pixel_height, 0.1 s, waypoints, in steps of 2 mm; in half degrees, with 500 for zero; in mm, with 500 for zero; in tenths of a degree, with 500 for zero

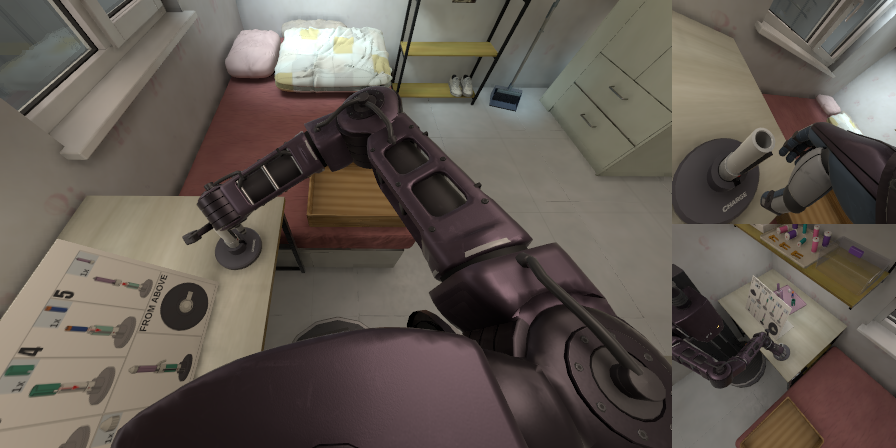R -243 482 284, 0 100 0, -51 0 86, 46, tips 13 10 105, 18 68 105, 4 68 105, -10 69 102, -23 69 93. Base. Camera 1359, 0 87 50, 100 0 0

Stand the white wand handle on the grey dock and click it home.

R235224435500500500494t500503500i500497500m500497500r500497500l500500498 B500500500
